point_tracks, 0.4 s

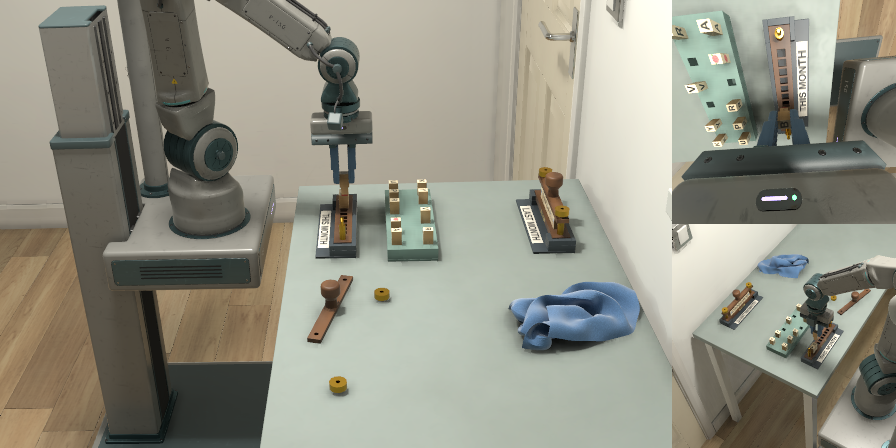R 15 -90 1697, 4 88 47, -100 2 5, 17. Camera 1594, -4 -88 -47
0: (340.4, 114.9, 1.640)
1: (352.8, 174.6, 1.696)
2: (333.1, 175.2, 1.697)

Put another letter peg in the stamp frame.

0: (339.1, 126.6, 1.653)
1: (347.1, 185.7, 1.708)
2: (336.6, 186.1, 1.709)
